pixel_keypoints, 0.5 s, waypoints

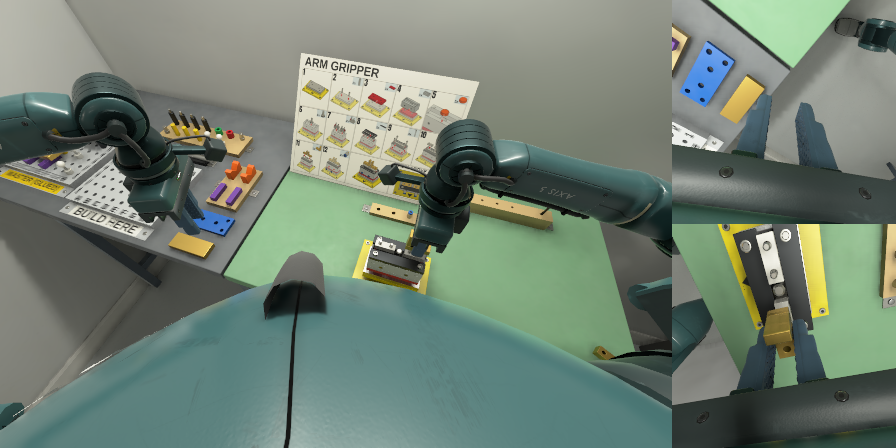R 152 38 485, 1 58 82, 33 -77 55, 18. L -249 -6 465, 0 57 82, 11 81 -57, 24. Base. Head -6 55. Camera 559, 0 -57 -82

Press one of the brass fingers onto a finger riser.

R599470522579538528580525508 L320418500 B500500500 E500500
